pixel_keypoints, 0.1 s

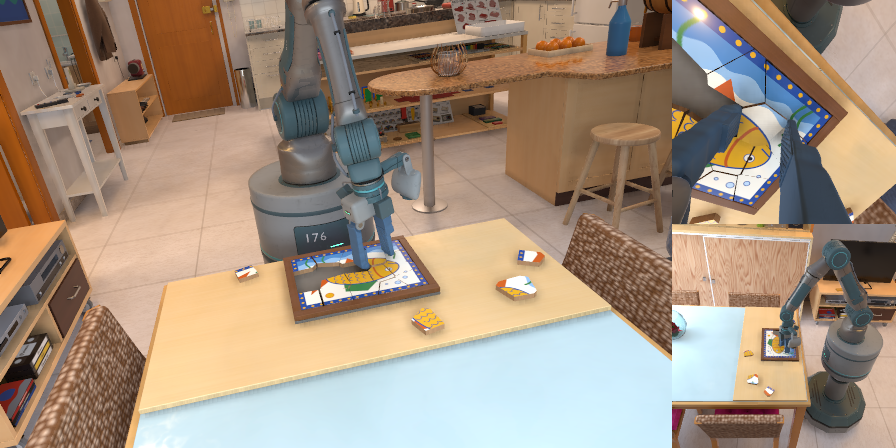R 103 53 1030, 25 82 51, 81 -47 36, 52. Base. Camera 1295, -11 -89 -43

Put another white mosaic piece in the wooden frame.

R535465500532552498563522503 B500500500
